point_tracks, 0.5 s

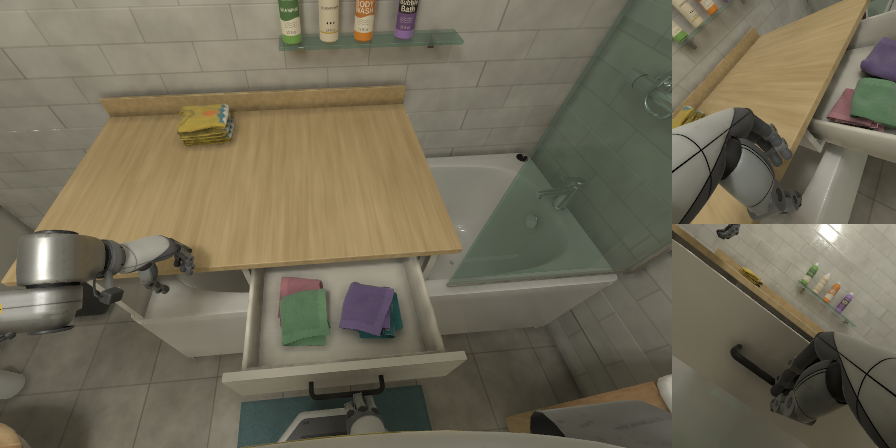R 38 400 638, -6 17 98, -10 -98 16, 0, tips 17 43 135, 25 58 136, 6 58 136, -11 56 131. L -350 119 655, -2 65 76, -50 65 -57, 39, tips 14 -23 135, 25 -79 135, 7 -79 135, -12 -79 131. Base. Head -5 52. Camera 1512, 0 -62 -79
0: (361.2, 442.8, 0.520)
1: (353.7, 416.6, 0.636)
2: (352.6, 406.4, 0.639)
3: (0.017, 0.043, 0.135)
4: (0.025, 0.058, 0.136)
5: (0.006, 0.058, 0.136)
6: (-0.011, 0.056, 0.131)
10: (149.8, 244.7, 0.563)
11: (163.0, 288.0, 0.637)
12: (184.9, 267.4, 0.672)
13: (0.014, -0.023, 0.135)
14: (0.025, -0.079, 0.135)
15: (0.007, -0.079, 0.135)
16: (-0.012, -0.079, 0.131)
base: (0.000, 0.000, 0.000)
head: (-0.085, 0.908)

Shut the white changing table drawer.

0: (360.3, 443.7, 0.526)
1: (353.0, 417.0, 0.643)
2: (352.0, 406.9, 0.646)
3: (0.019, 0.057, 0.130)
4: (0.024, 0.049, 0.133)
5: (0.006, 0.051, 0.134)
6: (-0.011, 0.055, 0.131)
10: (149.8, 244.6, 0.564)
11: (163.0, 288.0, 0.638)
12: (184.9, 267.3, 0.672)
13: (0.014, -0.024, 0.135)
14: (0.025, -0.078, 0.135)
15: (0.007, -0.078, 0.135)
